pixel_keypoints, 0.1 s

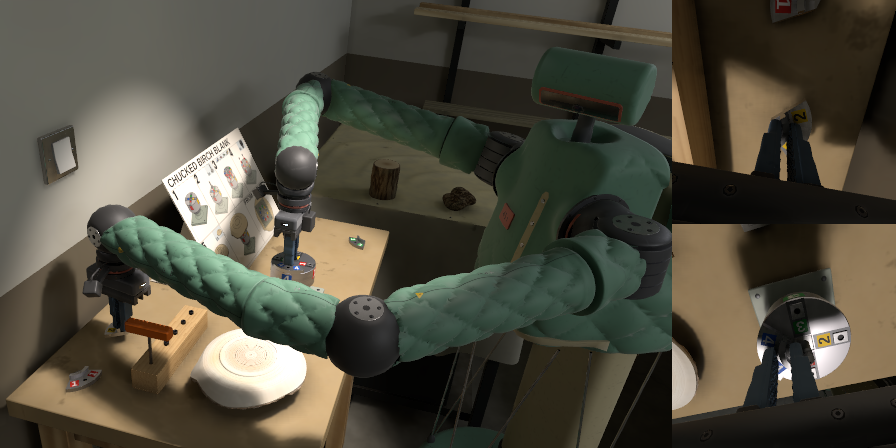R -99 72 1193, -9 89 45, 24 -42 88, 14. L -420 193 1078, -10 89 45, -92 -26 30, 8. Camera 739, 10 -89 -45

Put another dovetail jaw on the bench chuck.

R457459494 L298545503298620502307625504
